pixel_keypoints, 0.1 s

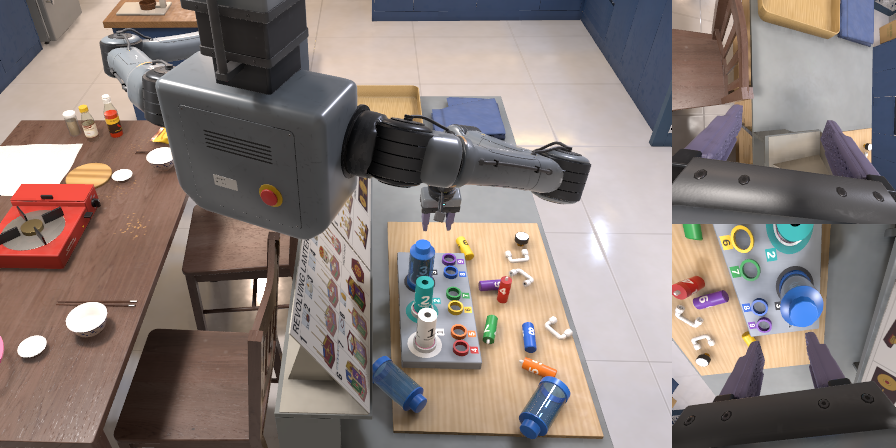R 264 1 1606, 3 64 77, -100 3 2, 50. L -150 -373 1846, 44 37 82, 90 -15 -42, 94. Base. Camera 1304, -2 -76 -65

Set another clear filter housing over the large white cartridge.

R604454499612499499586500499 L429282500466309500434322500 B458483501
